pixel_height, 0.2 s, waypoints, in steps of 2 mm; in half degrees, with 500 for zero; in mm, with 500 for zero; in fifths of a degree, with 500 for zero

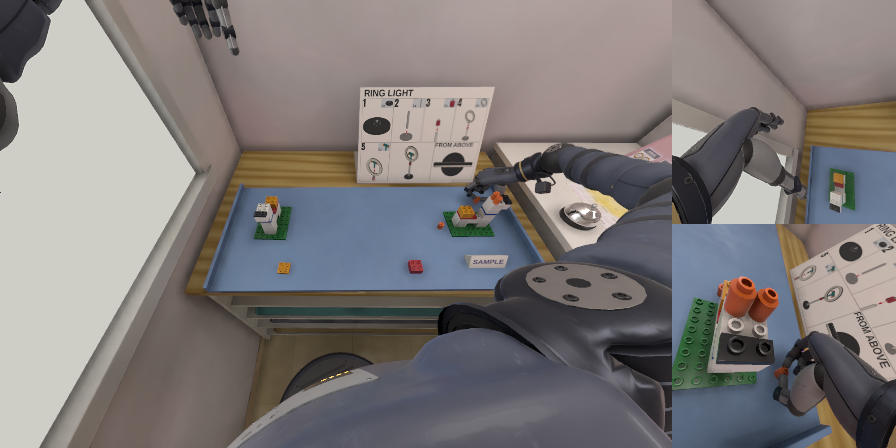R 466 549 510, 0 100 0, -87 0 49, 3, tips 18 33 106, 18 59 108, 7 44 68, -9 40 61, -21 39 55. L -198 117 493, 0 100 0, 56 0 -83, 96, tips 15 12 123, 21 -106 124, 4 -106 125, -13 -107 122, -28 -104 102. Head -24 53. Camera 1428, 0 80 60, 100 0 0

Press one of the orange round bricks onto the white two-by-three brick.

R470196450500506500497t501507496i502489494m500500497r500501497l500501498 L221036656
